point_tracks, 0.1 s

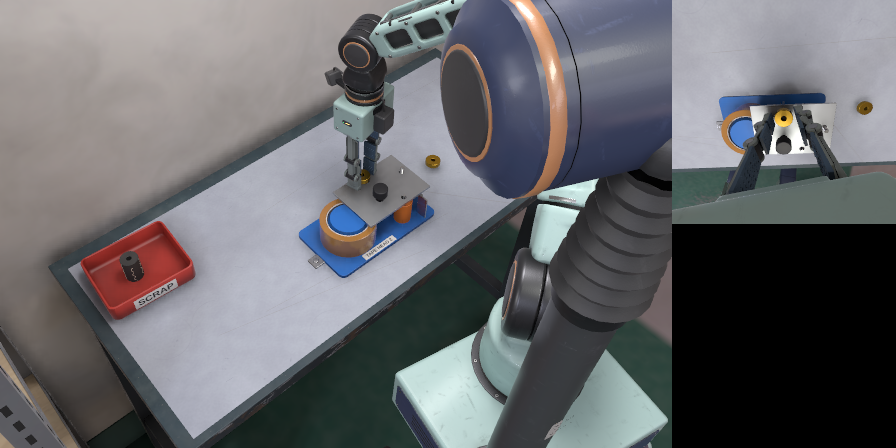R 48 -97 1251, 1 63 77, 60 -63 50, 37. Base. Camera 997, 0 -64 -77
0: (362.5, 121.1, 1.158)
1: (352.2, 179.2, 1.237)
2: (370.1, 161.0, 1.265)
base: (0.000, 0.000, 0.000)

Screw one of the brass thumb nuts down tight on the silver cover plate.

0: (362.6, 121.2, 1.158)
1: (355.0, 176.5, 1.241)
2: (367.6, 163.9, 1.261)
